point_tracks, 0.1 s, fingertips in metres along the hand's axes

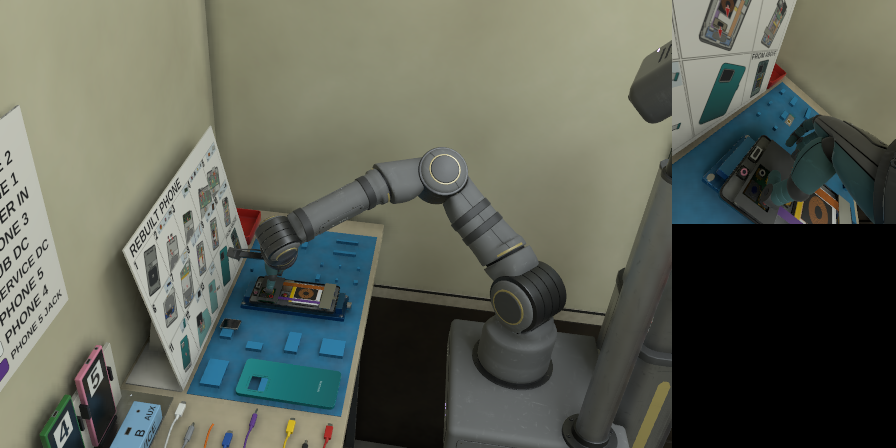R -126 116 1398, -17 81 57, 18 -54 82, 25, tips 13 14 91, 13 65 92, 5 37 62. Base. Camera 928, 3 -82 -57
0: (279.6, 233.1, 1.330)
1: (269.5, 287.7, 1.379)
2: (275.1, 274.1, 1.416)
3 thumb: (0.013, 0.014, 0.091)
4 index: (0.013, 0.065, 0.092)
5 middle: (0.005, 0.037, 0.062)
base: (0.000, 0.000, 0.000)

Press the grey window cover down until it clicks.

0: (279.3, 231.5, 1.325)
1: (270.1, 284.9, 1.377)
2: (273.7, 276.3, 1.402)
3 thumb: (0.014, 0.026, 0.091)
4 index: (0.014, 0.053, 0.092)
5 middle: (0.005, 0.037, 0.061)
